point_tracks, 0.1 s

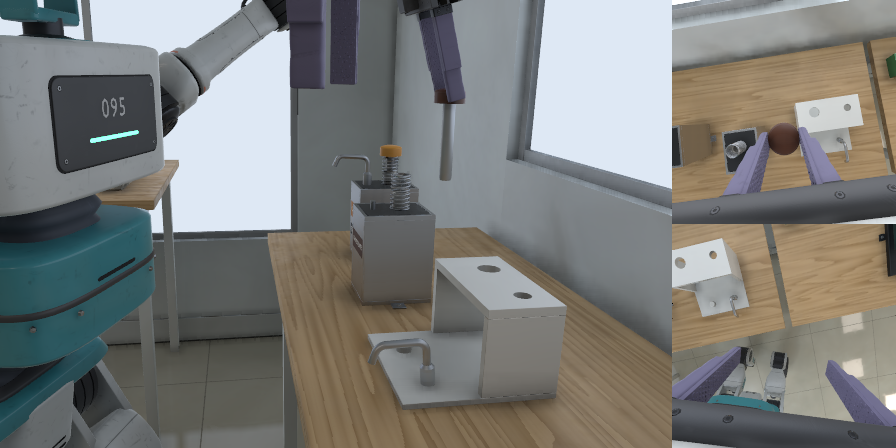R -6 -125 491, -2 97 25, -20 24 -95, 128. L 166 -195 879, 24 93 28, 16 25 -96, 44. Base. Camera 1159, 2 -97 -25
0: (329.0, -90.5, 0.460)
1: (343.6, 70.1, 0.561)
2: (305.1, 70.6, 0.420)
10: (431.8, 6.3, 0.845)
11: (455.6, 91.2, 0.848)
12: (440.9, 89.7, 0.909)
base: (0.000, 0.000, 0.000)

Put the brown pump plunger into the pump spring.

0: (329.0, -90.0, 0.461)
1: (343.7, 70.6, 0.561)
2: (305.2, 70.9, 0.420)
10: (414.5, 8.7, 0.890)
11: (435.7, 89.4, 0.898)
12: (424.8, 88.1, 0.950)
